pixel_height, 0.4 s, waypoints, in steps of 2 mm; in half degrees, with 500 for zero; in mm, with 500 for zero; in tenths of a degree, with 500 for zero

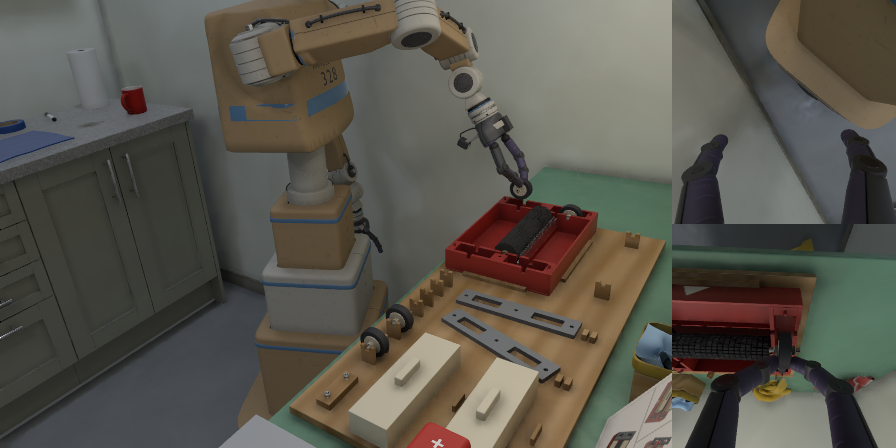R 350 473 1136, 43 84 -33, 61 0 79, 8, tips 0 -12 146, 0 13 146. L 0 946 1701, 8 100 -2, -89 6 -45, 126, tips 0 75 146, 0 -74 147. Base. Camera 1409, -4 43 90, 100 9 0

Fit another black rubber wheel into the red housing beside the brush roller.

R520179466500500499492t500516492i500476488 L361256231t500500500i500500500 B500500500
